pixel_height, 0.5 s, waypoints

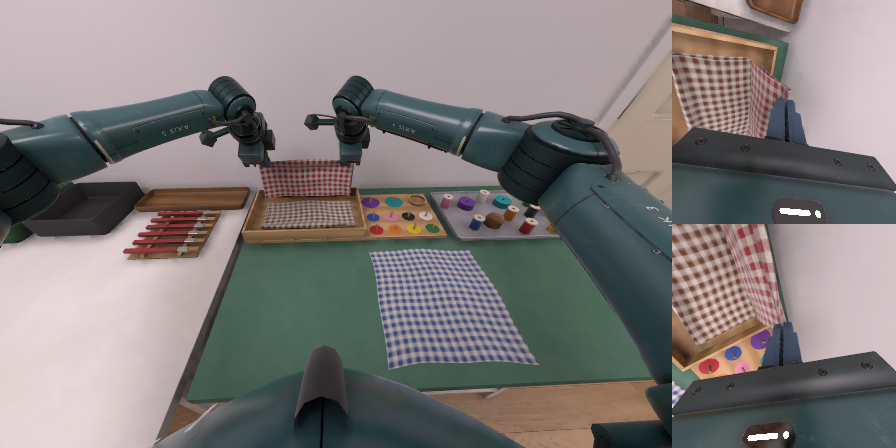R 29 272 566, -2 82 58, -4 -58 81, 2. L -188 272 558, -3 82 57, -3 -57 82, 2. Base. Camera 436, 0 66 75, 100 0 0

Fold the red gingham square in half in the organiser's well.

R346159164500500500498 L264160164500500500498
